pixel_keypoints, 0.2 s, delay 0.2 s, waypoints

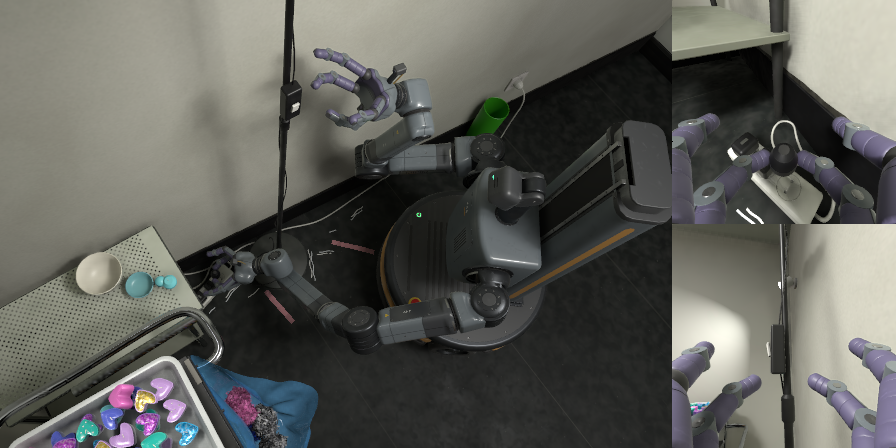R -10 -270 1079, -73 12 -67, -41 -86 29, 150, tips 22 -87 176, 22 82 176, -22 37 176, -22 -37 176. L -439 173 1881, -92 15 35, -1 -93 37, 125, tips 22 63 176, 22 -82 176, -22 -24 176, -22 24 177. Camera 1992, 11 -36 -93

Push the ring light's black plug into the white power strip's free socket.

R534307500512355499478254501t500500500i500500500m500500500r500500500 L408565518382541518379602517t500500500i500501500m500515495r500485495
